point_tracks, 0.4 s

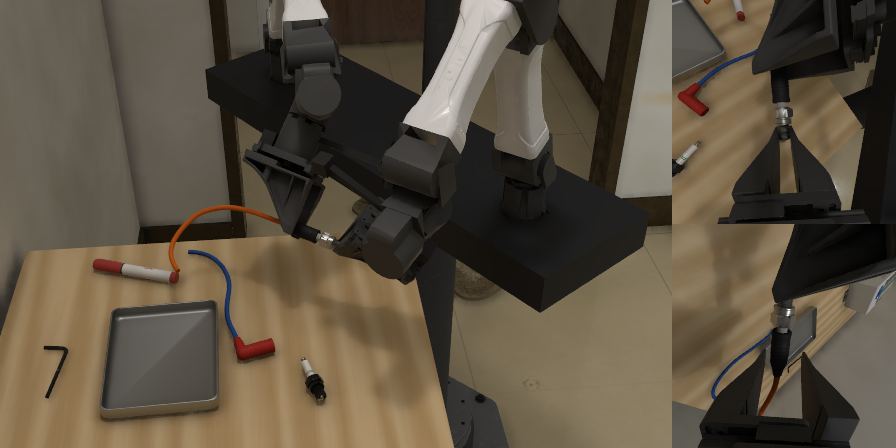R -57 5 1321, -39 92 -7, -20 -15 -97, 42. L 8 29 1306, -36 40 84, 43 -73 53, 13. Camera 901, -2 -81 -58
0: (327.4, 147.5, 1.329)
1: (298.6, 230.2, 1.351)
2: (287.9, 223.5, 1.291)
10: (375.5, 208.0, 1.205)
11: (345.9, 235.4, 1.315)
12: (335.7, 253.3, 1.297)

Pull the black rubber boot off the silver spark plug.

0: (326.7, 148.2, 1.328)
1: (297.1, 230.4, 1.344)
2: (288.8, 225.1, 1.297)
10: (375.6, 207.9, 1.205)
11: (344.3, 238.2, 1.312)
12: (337.3, 250.6, 1.300)
